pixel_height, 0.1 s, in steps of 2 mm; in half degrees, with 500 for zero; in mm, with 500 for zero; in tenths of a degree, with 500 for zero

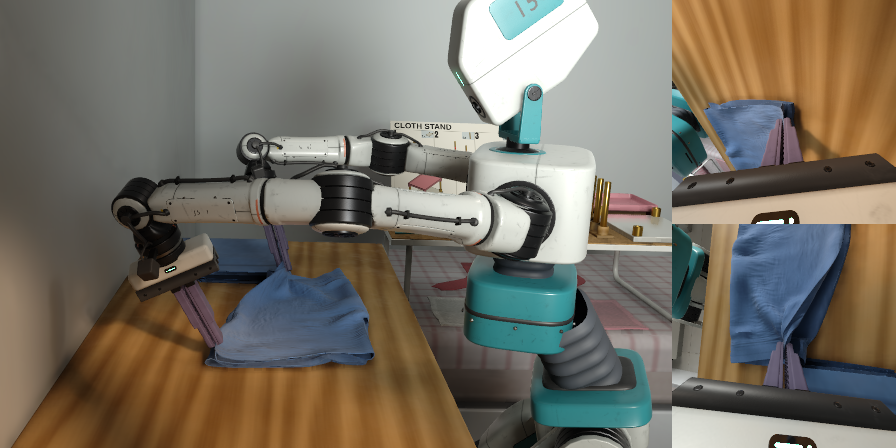R -90 464 1655, 30 91 -29, -95 32 1, 4. L -179 467 1237, 38 88 28, -91 42 -5, 2. Base. Camera 1288, 1 22 98, 100 -4 0

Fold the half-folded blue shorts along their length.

R283267410500500500496 L212339408499501500503 B500500500
